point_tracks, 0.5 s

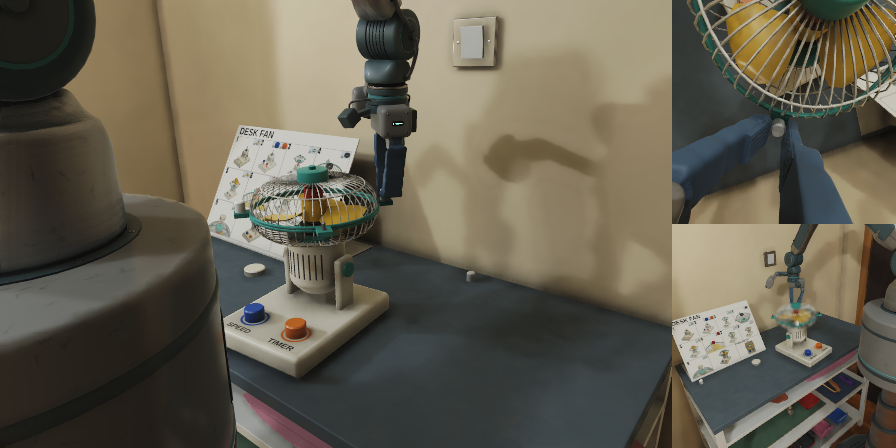R 87 -58 885, 3 93 38, -17 -37 92, 17. Base. Camera 464, -4 -94 -33
0: (386.5, 118.4, 0.840)
1: (388.7, 192.4, 0.869)
2: (383.2, 185.8, 0.902)
base: (0.000, 0.000, 0.000)

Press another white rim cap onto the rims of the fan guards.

0: (387.4, 104.2, 0.834)
1: (391.0, 180.3, 0.856)
2: (383.2, 171.8, 0.902)
